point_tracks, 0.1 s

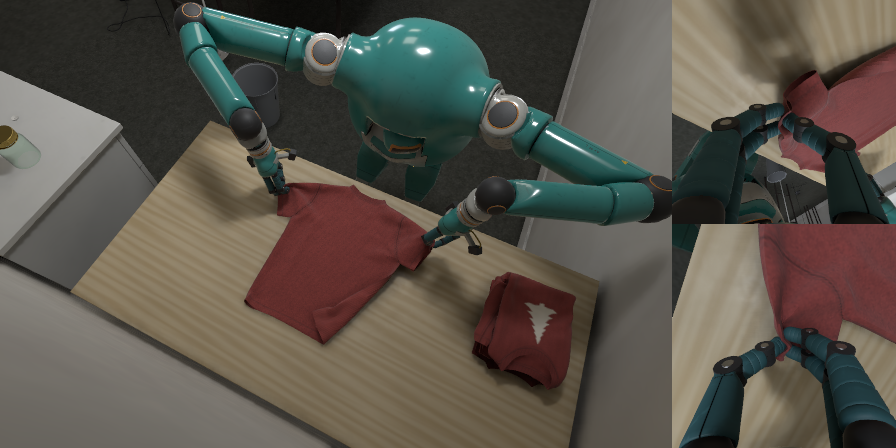R -149 -104 1075, 24 53 81, 3 83 -55, 0, tips 0 -6 143, 12 7 145, -12 8 146. L 235 41 946, -31 41 86, -89 21 -42, 0, tips 0 6 143, 12 -8 145, -12 -7 145. Base. Camera 950, 1 -44 -90
0: (264.6, 156.8, 0.978)
1: (281.7, 182.9, 1.080)
2: (281.3, 188.5, 1.069)
3: (0.000, -0.006, 0.143)
4: (0.012, 0.007, 0.145)
5: (-0.012, 0.008, 0.146)
10: (459.4, 219.4, 0.843)
11: (427.7, 240.8, 0.942)
12: (434.1, 239.0, 0.950)
13: (0.000, 0.006, 0.143)
14: (0.012, -0.008, 0.145)
15: (-0.012, -0.007, 0.145)
base: (0.000, 0.000, 0.000)

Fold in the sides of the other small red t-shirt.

0: (264.4, 156.9, 0.978)
1: (281.5, 183.0, 1.080)
2: (281.2, 188.6, 1.069)
3: (0.000, 0.000, 0.141)
4: (0.012, 0.002, 0.143)
5: (-0.012, 0.002, 0.143)
10: (456.0, 211.7, 0.832)
11: (424.3, 235.4, 0.929)
12: (431.2, 234.5, 0.937)
13: (0.000, 0.001, 0.141)
14: (0.012, -0.003, 0.143)
15: (-0.012, -0.002, 0.143)
